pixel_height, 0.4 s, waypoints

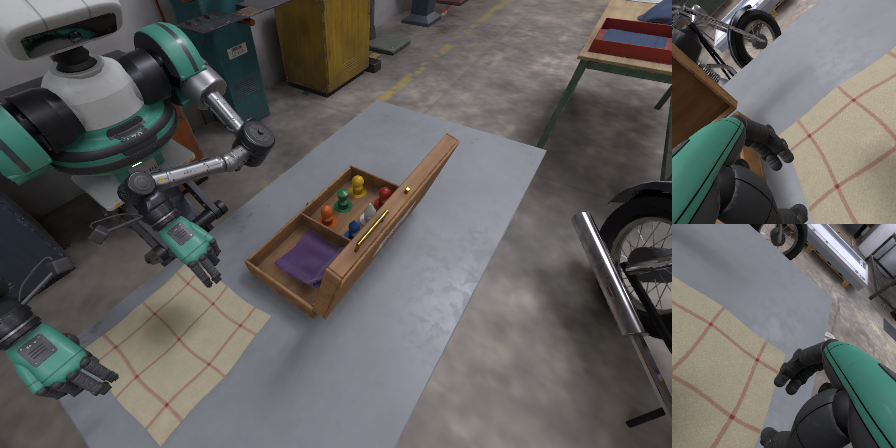R -465 581 170, 1 100 1, 81 -1 -59, 42, tips 15 19 125, 24 75 125, 6 76 125, -10 40 66, -21 39 59. L -328 577 370, 1 100 -1, -81 1 59, 42, tips 15 -18 124, 24 -75 125, 6 -76 125, -10 -40 66, -21 -39 60. Base. Camera 681, -4 75 66, 100 5 0

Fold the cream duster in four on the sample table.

R120384017501495500501t500500500i500500500m500500500r500500499l501500500 L216290018500495501501t500500500i500500500m500500500r500500500l500500500 B500500500
